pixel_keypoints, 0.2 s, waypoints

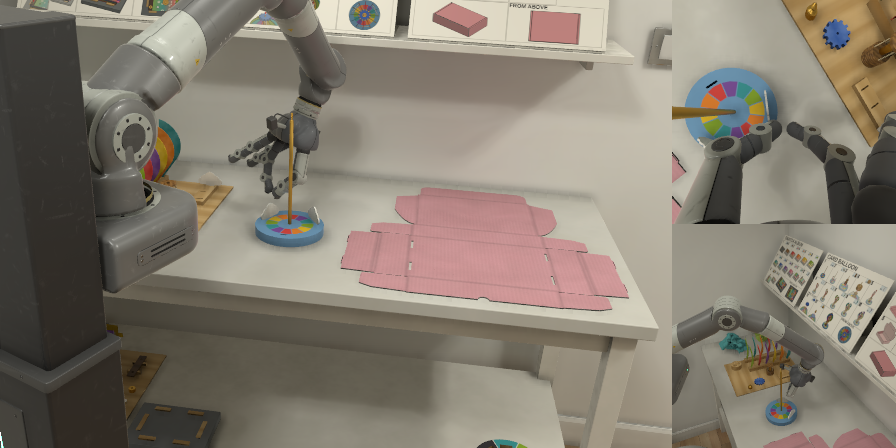R -138 -84 1608, -40 90 20, -69 -43 58, 5, tips 0 -15 175, 30 126 156, 0 14 177, -30 125 156. Base. Camera 666, 5 -91 -41

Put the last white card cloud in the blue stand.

R450367510431441512424432516t500498501i500499501m500502501r500500500 B500500500
